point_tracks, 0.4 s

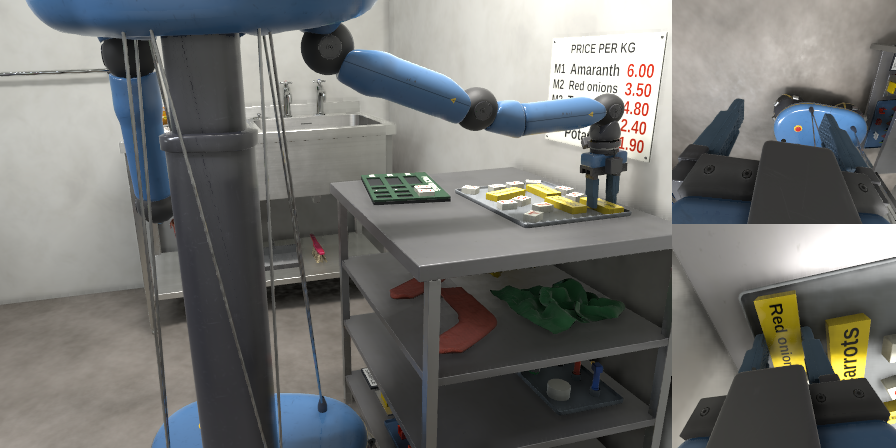R 657 -57 1353, 10 95 31, -97 16 -18, 43. L -491 -16 1693, 3 95 30, 100 -2 -6, 94. Base. Camera 1216, -3 -95 -30
0: (603.1, 152.0, 1.316)
1: (611.6, 197.9, 1.358)
2: (589.3, 201.8, 1.347)
10: (171.8, 180.0, 1.657)
11: (194.6, 217.6, 1.690)
12: (158.5, 218.2, 1.696)
base: (0.000, 0.000, 0.000)

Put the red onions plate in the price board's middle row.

0: (603.3, 150.7, 1.315)
1: (610.1, 197.0, 1.357)
2: (591.3, 200.2, 1.347)
10: (171.7, 178.8, 1.656)
11: (194.5, 216.4, 1.689)
12: (158.4, 217.0, 1.695)
